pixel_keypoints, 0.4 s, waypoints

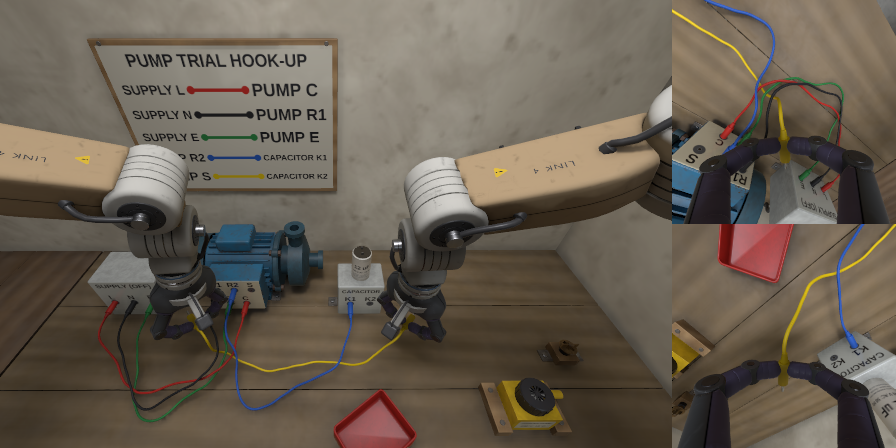R 126 182 538, 5 67 74, -77 -44 46, 5, tips 0 -11 129, 0 11 130. L -247 181 531, -15 73 67, -73 37 -58, 5, tips 0 11 129, 0 -10 130. Base. Head 0 40. Camera 1392, 0 -76 -65

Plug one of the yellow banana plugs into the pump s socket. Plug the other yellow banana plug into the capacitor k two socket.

R560615552553661553543658536t500508495i500486491 L380591515381647528393645512t500490494i500516490 B500500500
